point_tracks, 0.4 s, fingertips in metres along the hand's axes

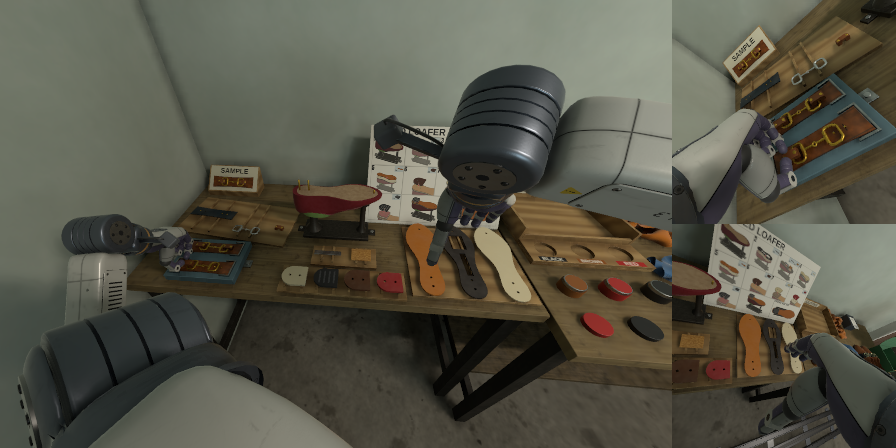R 176 17 386, 0 75 66, 61 -52 59, 96, tips 15 -12 123, 21 106 124, 4 106 125, -13 107 122, -28 104 102. L -392 96 636, 0 75 66, -6 66 -75, 2, tips 18 -31 106, 19 -53 108, 6 -44 74, -10 -40 66, -21 -40 59. Base. Head 38 42. Camera 532, 0 -75 -66
0: (475.2, 165.3, 0.307)
1: (432.4, 256.2, 0.352)
2: (457.9, 215.5, 0.421)
3 thumb: (0.015, -0.012, 0.123)
4 index: (0.021, 0.106, 0.124)
5 middle: (0.004, 0.106, 0.125)
6 ring: (-0.013, 0.107, 0.122)
7 little: (-0.028, 0.104, 0.102)
10: (162.8, 225.8, 0.556)
11: (182.2, 263.3, 0.627)
12: (186.5, 256.8, 0.644)
13 thumb: (0.018, -0.031, 0.106)
14 index: (0.019, -0.053, 0.108)
15 middle: (0.006, -0.044, 0.074)
16 ring: (-0.010, -0.040, 0.066)
17 little: (-0.021, -0.040, 0.059)
base: (0.000, 0.000, 0.000)
head: (0.662, 0.725)

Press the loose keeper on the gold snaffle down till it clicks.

0: (475.1, 165.4, 0.307)
1: (432.4, 256.2, 0.352)
2: (457.9, 215.5, 0.421)
10: (165.4, 230.6, 0.564)
11: (184.4, 266.5, 0.637)
12: (188.2, 260.5, 0.652)
13 thumb: (0.018, -0.038, 0.107)
14 index: (0.019, -0.051, 0.108)
15 middle: (0.006, -0.044, 0.075)
16 ring: (-0.011, -0.040, 0.066)
